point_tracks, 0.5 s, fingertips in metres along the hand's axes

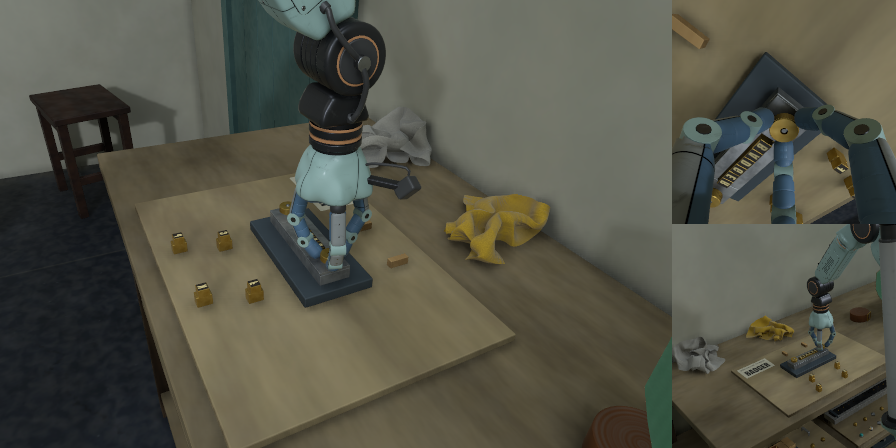R -7 36 661, -4 84 54, -78 31 -54, 22, tips 0 -18 146, 16 10 146, -17 9 147. Base. Camera 449, 5 -84 -53
0: (333.2, 166.7, 0.596)
1: (342.4, 245.3, 0.672)
2: (316.7, 256.2, 0.649)
3 thumb: (0.000, -0.018, 0.146)
4 index: (0.016, 0.010, 0.146)
5 middle: (-0.017, 0.009, 0.147)
base: (0.000, 0.000, 0.000)

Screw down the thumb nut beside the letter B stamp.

0: (333.0, 163.6, 0.594)
1: (337.4, 237.8, 0.679)
2: (321.6, 259.0, 0.638)
3 thumb: (0.000, -0.024, 0.146)
4 index: (0.020, 0.012, 0.146)
5 middle: (-0.022, 0.012, 0.147)
